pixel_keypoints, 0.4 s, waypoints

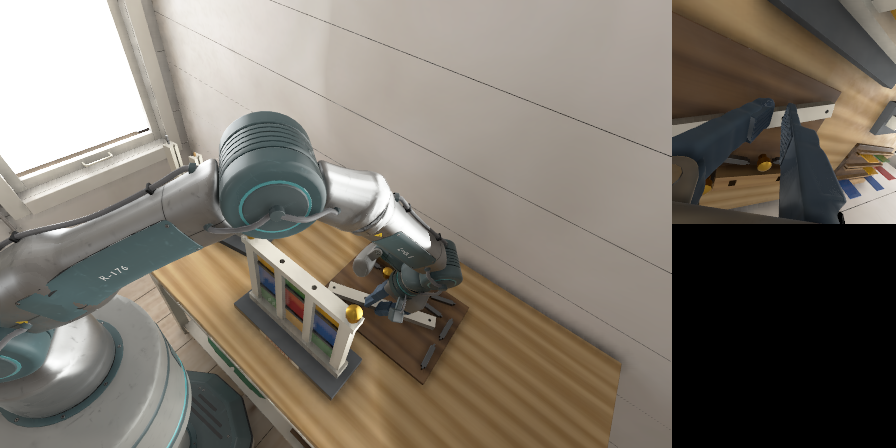R 88 191 786, -40 47 79, -74 -67 2, 14. Base. Camera 1500, 11 -67 -73

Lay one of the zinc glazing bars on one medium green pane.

R566600502544629503535614505 B500500500
